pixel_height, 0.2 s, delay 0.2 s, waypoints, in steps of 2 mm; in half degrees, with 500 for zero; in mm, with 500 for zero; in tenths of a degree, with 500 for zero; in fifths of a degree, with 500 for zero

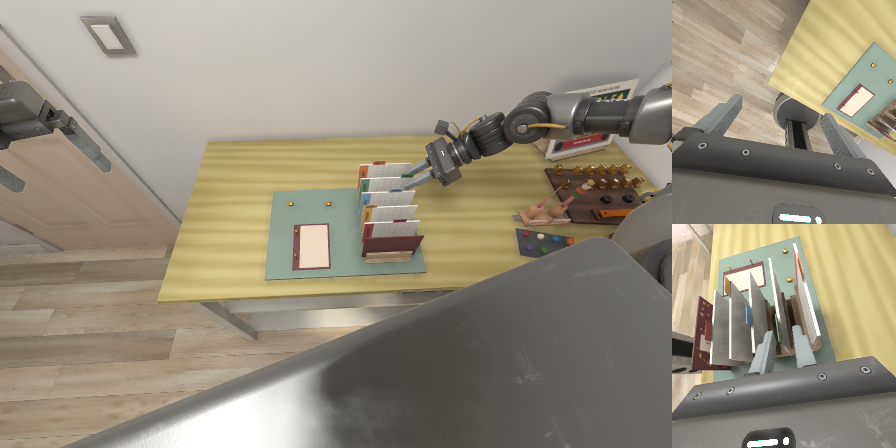R 190 519 469, -74 67 -4, -5 0 100, 25. L -424 293 281, 0 100 0, 94 0 34, 110. Base. Head -20 57. Camera 1455, 0 84 54, 100 0 0

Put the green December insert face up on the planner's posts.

R407180468501500500475 L058172580 B500500501
